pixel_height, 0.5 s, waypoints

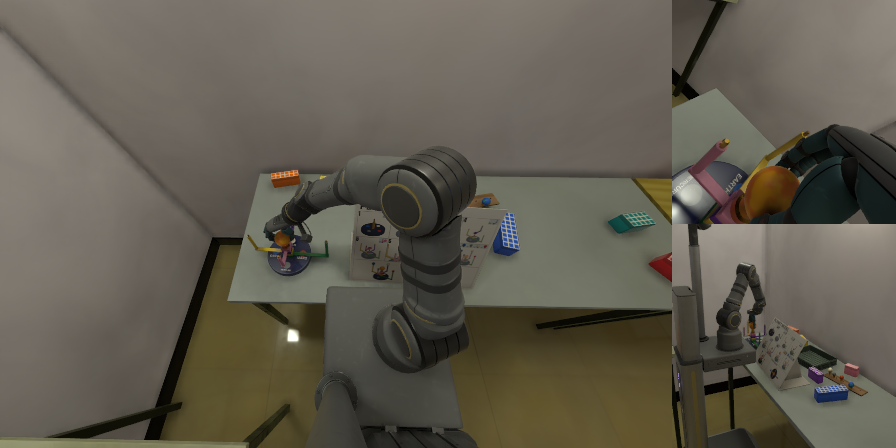R -166 612 318, -1 100 -1, -100 -1 4, 40, tips 12 11 105, 18 63 105, 3 64 106. Base. Camera 753, 0 86 52, 100 0 0

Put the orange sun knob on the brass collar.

R281237138500635500485t502520497i499488498m500493498
